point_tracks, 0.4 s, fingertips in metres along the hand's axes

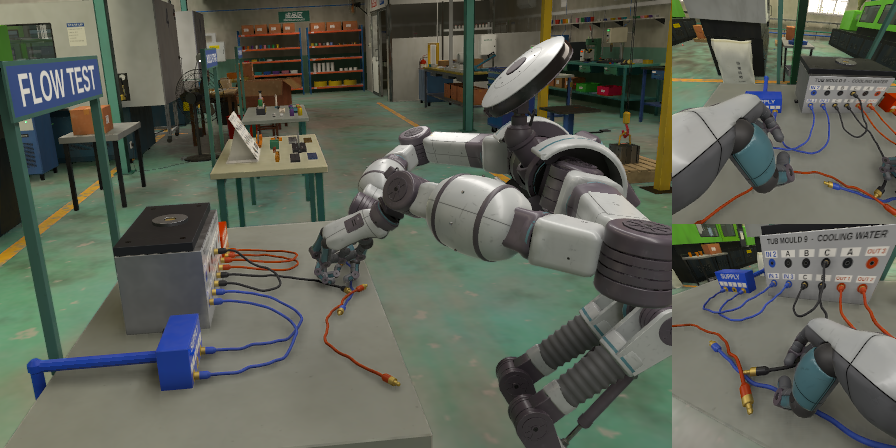R 11 171 1771, 15 94 -29, -98 11 -16, 9, tips 24 37 133, 26 80 135, 8 54 93. L 6 84 1391, -10 65 76, 96 -13 24, 9, tips 24 -37 133, 26 -80 135, 8 -54 93. Base. Camera 667, -5 -96 -28
0: (332.4, 243.0, 1.806)
1: (343.8, 282.9, 1.774)
2: (333.6, 284.2, 1.769)
3 thumb: (0.024, 0.037, 0.133)
4 index: (0.026, 0.080, 0.135)
5 middle: (0.008, 0.054, 0.093)
10: (344.0, 226.2, 1.300)
11: (344.2, 260.0, 1.395)
12: (331.6, 261.9, 1.388)
13 thumb: (0.024, -0.037, 0.133)
14 index: (0.026, -0.080, 0.135)
15 middle: (0.008, -0.054, 0.093)
base: (0.000, 0.000, 0.000)

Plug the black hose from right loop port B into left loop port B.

0: (336.7, 244.9, 1.794)
1: (348.3, 285.1, 1.762)
2: (338.0, 286.4, 1.757)
4 index: (0.026, 0.079, 0.135)
10: (344.1, 226.1, 1.300)
11: (344.4, 259.9, 1.395)
12: (331.6, 261.8, 1.387)
